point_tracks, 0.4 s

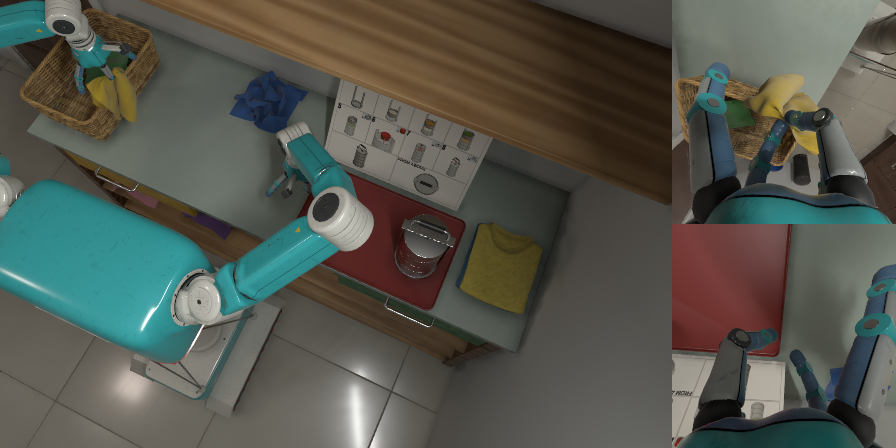R -86 -113 1315, 1 34 94, -43 -85 31, 24, tips 0 -19 123, 96 0 108, 0 19 123, -96 0 108. L -568 -375 1252, 0 30 95, 64 73 -23, 0, tips 0 10 121, 75 0 122, 0 -3 122, -76 0 121. Base. Camera 1330, 0 -34 -94
0: (298.4, 158.8, 1.202)
1: (305.5, 186.9, 1.308)
2: (298.7, 173.1, 1.322)
3: (0.000, -0.019, 0.123)
4: (0.096, 0.000, 0.108)
5: (0.000, 0.019, 0.123)
6: (-0.096, 0.000, 0.108)
10: (84.0, 41.3, 1.137)
11: (109.1, 75.1, 1.249)
12: (104.8, 69.8, 1.254)
13: (0.000, 0.010, 0.121)
14: (0.075, 0.000, 0.122)
15: (0.000, -0.003, 0.122)
16: (-0.076, 0.000, 0.121)
base: (0.000, 0.000, 0.000)

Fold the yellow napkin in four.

0: (298.4, 158.8, 1.203)
1: (305.6, 186.9, 1.309)
2: (298.7, 173.2, 1.322)
4: (0.096, 0.000, 0.109)
10: (95.0, 50.2, 1.141)
11: (119.1, 84.2, 1.252)
12: (113.4, 80.1, 1.256)
13: (0.000, -0.012, 0.104)
15: (0.000, 0.029, 0.091)
